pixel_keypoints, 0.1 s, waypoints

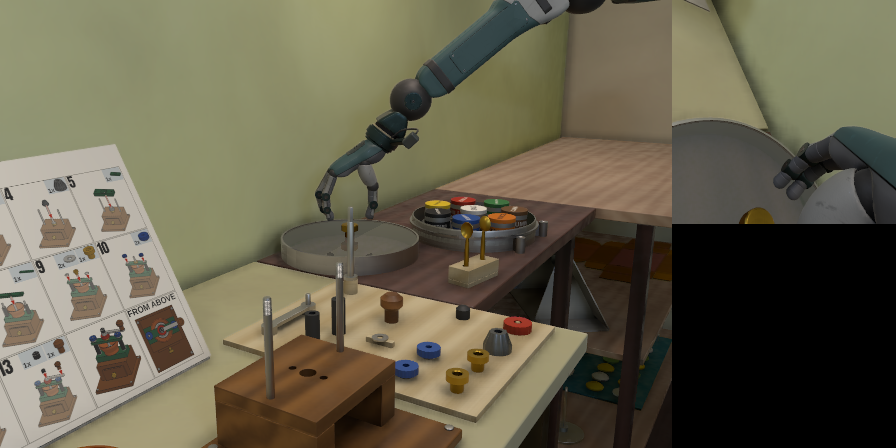R 25 -22 1281, 1 97 26, -100 1 -1, 59, tips 15 10 124, 24 83 125, 6 84 125. Base. Camera 1250, -1 -97 -26

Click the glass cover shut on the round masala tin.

R512399502529493502497494502t501518498i499492499m500492499 B501500500
